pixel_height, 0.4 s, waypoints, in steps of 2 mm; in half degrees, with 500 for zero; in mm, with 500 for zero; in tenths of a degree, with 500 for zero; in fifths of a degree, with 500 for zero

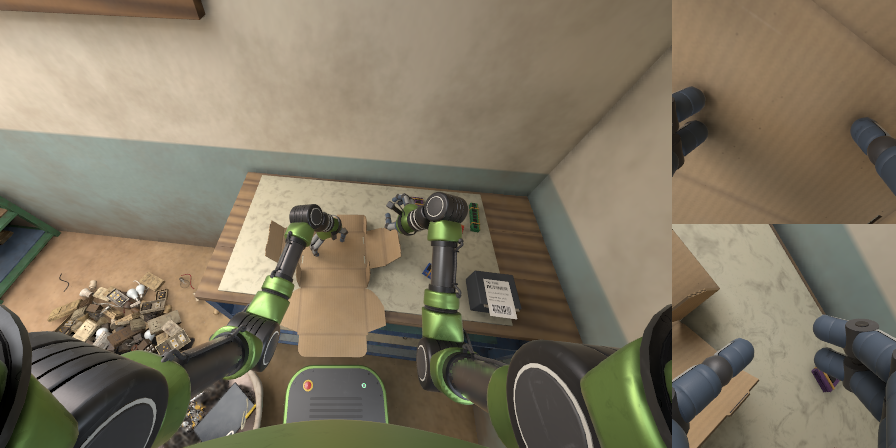R 187 672 511, -18 59 79, 53 -62 58, 37, tips 0 -28 145, 12 27 147, -12 27 147. L -23 831 467, 0 100 1, 89 0 46, 92, tips 0 52 145, 12 -56 146, -12 -57 146. Base. Head 0 56. Camera 1719, 0 83 56, 100 0 0

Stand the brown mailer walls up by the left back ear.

R387222516462556526502t500499500i500501500m500501500 L328246438500500499499t500502500i500503501m500503501 B500500500 E501500
